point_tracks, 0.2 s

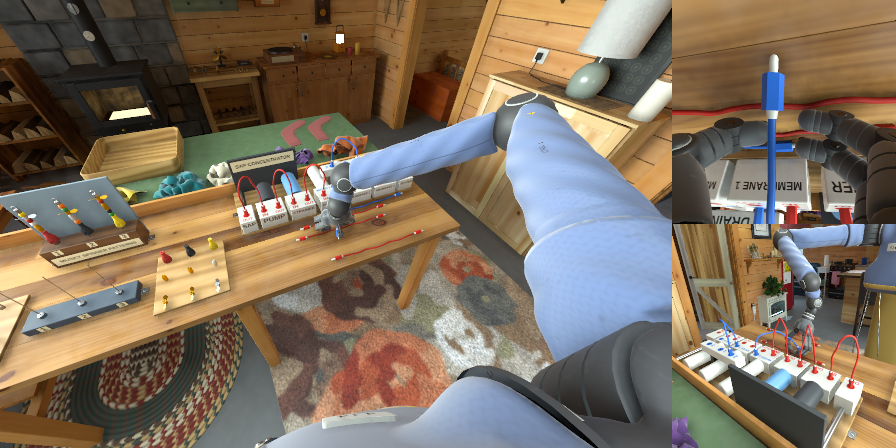R -10 1 1037, -8 24 97, -99 13 -11, 24, tips 0 -24 159, 15 22 160, -15 22 160. Base. Head -16 46. Camera 763, 0 -70 -71
0: (334.6, 215.7, 0.920)
1: (337.7, 222.7, 1.039)
2: (327.2, 224.0, 1.034)
3: (0.000, -0.024, 0.159)
4: (0.015, 0.022, 0.160)
5: (-0.015, 0.022, 0.160)
base: (0.000, 0.000, 0.000)
head: (-0.279, 0.801)

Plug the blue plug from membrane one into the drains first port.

0: (337.6, 215.7, 0.922)
1: (340.3, 222.6, 1.040)
2: (329.9, 223.9, 1.035)
base: (0.000, 0.000, 0.001)
